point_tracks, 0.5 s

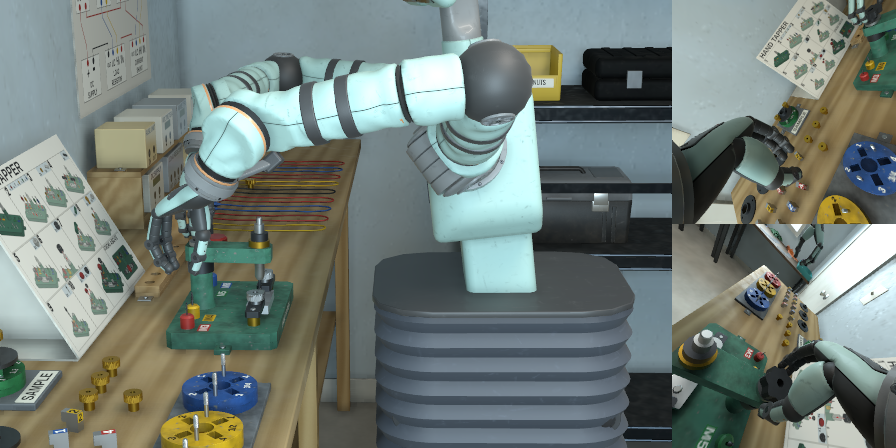R -218 2 1787, 2 96 28, -35 27 -90, 49, tips 13 8 105, 20 70 105, 5 70 105. L -189 50 1379, 1 97 26, 92 9 -39, 19, tips 13 -24 105, 20 -55 105, 5 -55 105. Base. Camera 617, -1 -97 -26
0: (194.2, 151.0, 1.754)
1: (208.3, 218.7, 1.818)
2: (188.5, 230.5, 1.756)
3: (0.013, 0.008, 0.105)
4: (0.020, 0.070, 0.105)
5: (0.005, 0.070, 0.105)
10: (176.7, 167.9, 1.348)
11: (195.2, 264.9, 1.371)
12: (168.1, 261.6, 1.386)
13: (0.013, -0.024, 0.105)
14: (0.020, -0.055, 0.105)
15: (0.005, -0.055, 0.105)
base: (0.000, 0.000, 0.000)

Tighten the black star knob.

0: (194.3, 150.2, 1.754)
1: (185.9, 220.0, 1.811)
2: (210.1, 228.4, 1.759)
3: (0.012, 0.007, 0.104)
10: (176.3, 168.2, 1.348)
11: (195.2, 265.3, 1.371)
12: (167.6, 262.0, 1.386)
13: (0.012, -0.023, 0.104)
14: (0.020, -0.056, 0.105)
